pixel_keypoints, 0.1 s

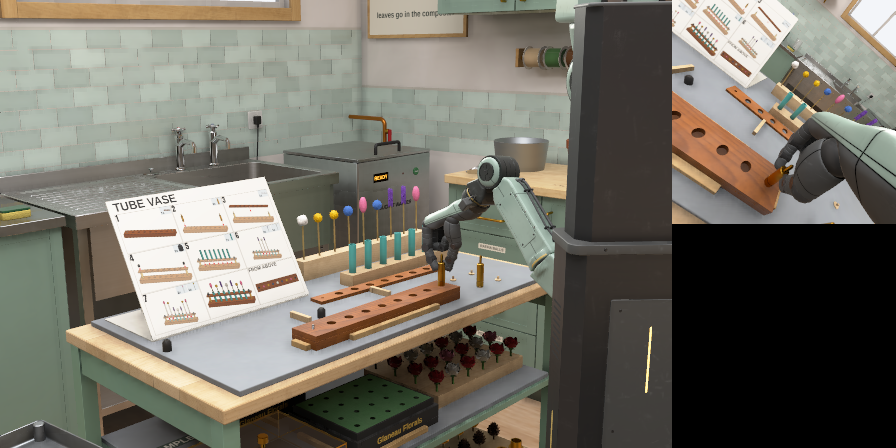R 238 91 1865, -2 97 25, -71 -20 68, 0, tips 7 43 147, 27 66 149, 8 54 84, -14 50 74. Base. Camera 592, -1 -98 -22

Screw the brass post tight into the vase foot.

R607481500607559500600556500t517513496i498491496m500500499r500500499
